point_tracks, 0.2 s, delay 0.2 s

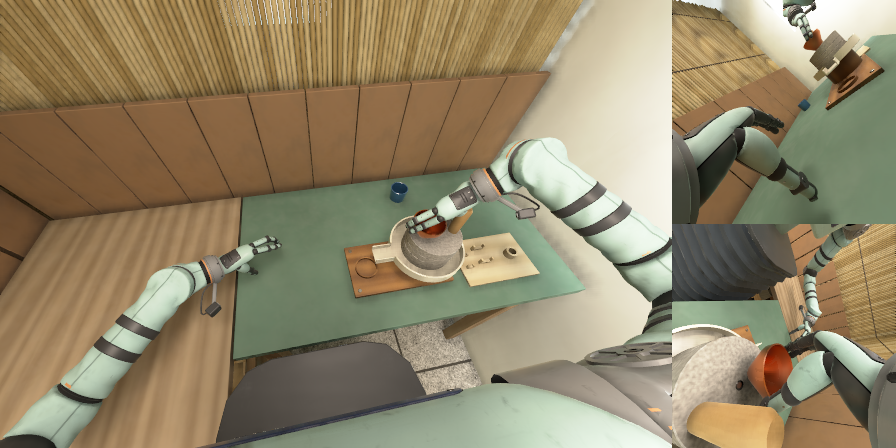R 209 -5 531, -20 32 93, -90 31 -30, 81, tips 13 -10 103, 18 89 104, 4 89 106. L -182 90 619, 43 19 88, -63 76 15, 81, tips 13 10 103, 18 -89 104, 3 -89 105. Base. Camera 617, 1 -59 -81
0: (466.9, 198.2, 0.420)
1: (445.9, 213.8, 0.546)
2: (410.5, 227.6, 0.516)
3: (0.013, -0.010, 0.103)
4: (0.018, 0.089, 0.104)
5: (0.004, 0.089, 0.106)
10: (226.5, 254.2, 0.513)
11: (253.8, 271.6, 0.626)
12: (276.4, 242.9, 0.612)
13: (0.013, 0.010, 0.103)
14: (0.018, -0.089, 0.104)
15: (0.003, -0.089, 0.105)
base: (0.000, 0.000, 0.000)

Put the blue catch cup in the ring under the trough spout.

0: (481.3, 176.3, 0.379)
1: (454.5, 198.8, 0.505)
2: (417.6, 212.5, 0.476)
3: (0.013, -0.002, 0.105)
4: (0.018, 0.086, 0.105)
5: (0.004, 0.088, 0.106)
